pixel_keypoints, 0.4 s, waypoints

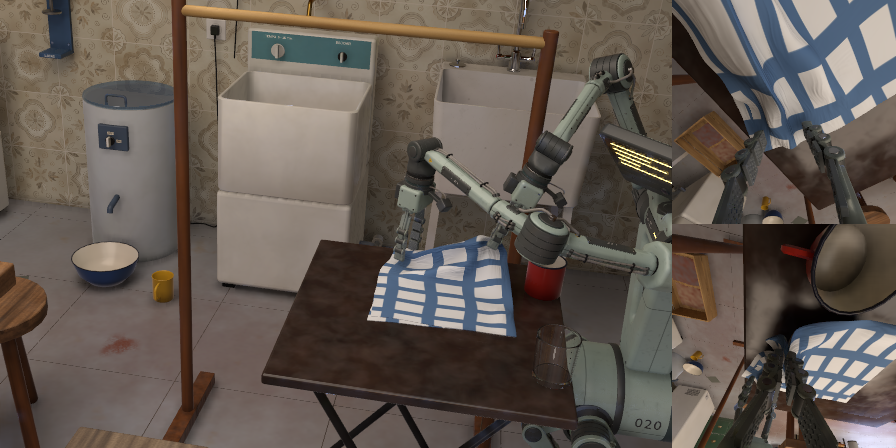R 351 35 1857, -42 79 44, -17 41 -90, 4. L 164 54 1935, -12 88 46, -55 33 -77, 55. Camera 1664, 6 -91 -42

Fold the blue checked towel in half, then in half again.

R685457500657518502657527498 L571461506556538506571522506
